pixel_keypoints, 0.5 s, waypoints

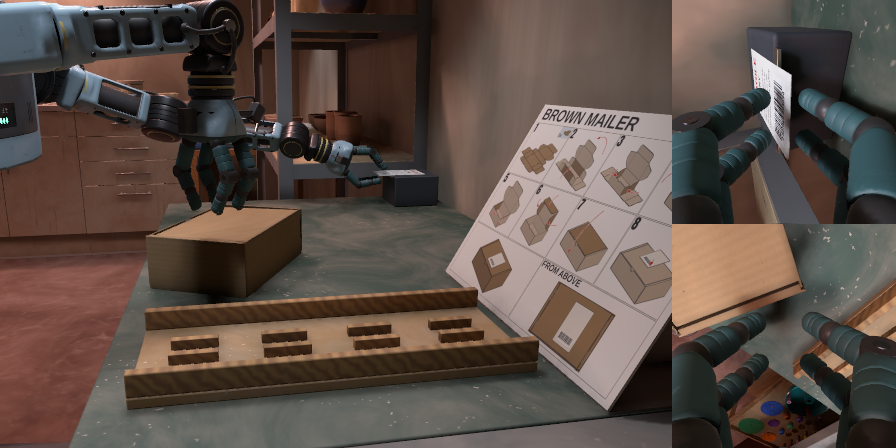R -161 -33 809, 0 97 23, 81 14 -57, 25, tips 19 -21 131, 19 21 131, -19 21 131, -19 -21 131. L 102 -128 1484, 91 33 25, -37 92 16, 20, tips 19 18 131, 19 -18 131, -19 -18 131, -19 18 131. Base. Camera 306, 0 -97 -24

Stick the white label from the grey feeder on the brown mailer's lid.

R377326500368458502393465499t500500500i500500500m500500500r500500500 L496396500538430499542413501t500494500i500504500m500504500r500495500 B500500500
